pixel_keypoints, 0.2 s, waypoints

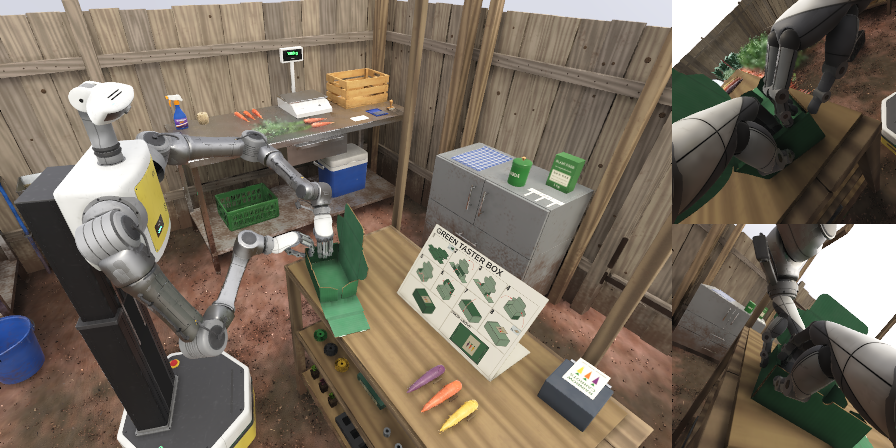R -115 106 1391, 53 56 64, 78 -62 -10, 20, tips 17 38 133, 26 84 136, 6 66 134, -11 66 131. L -56 111 1435, 0 84 55, -20 -54 82, 5, tips 17 -42 133, 23 -64 135, 7 -62 134, -11 -61 132. Base. Camera 1822, 0 -82 -57

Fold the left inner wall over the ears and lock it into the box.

R452519508467550506473544508t499500500i499486498m500500500r500500500 L484504502484539505485547498t500500499i501500500m500499500r500499500 B501500500
